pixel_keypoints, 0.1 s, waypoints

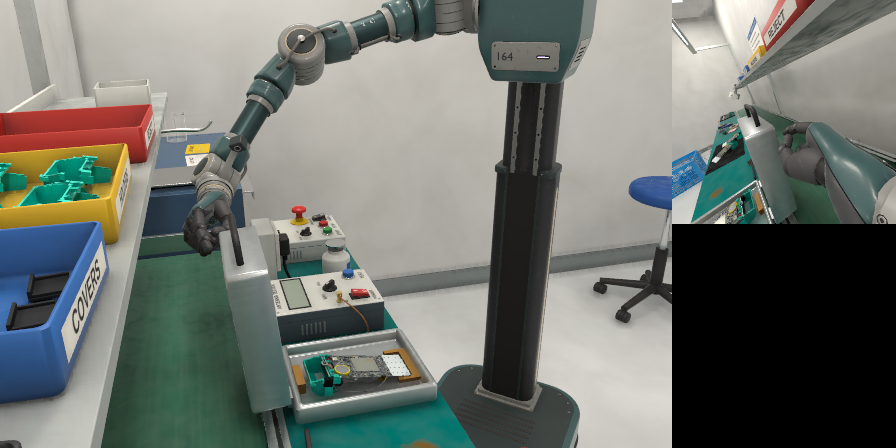R -163 40 941, 62 67 -41, -61 8 -79, 0, tips 33 78 94, 29 110 121, 5 40 64, -10 37 59, -22 37 54. Camera 568, -3 -93 -36

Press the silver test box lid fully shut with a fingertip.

R361465494404537494395539494t500500500m500500500l500500500
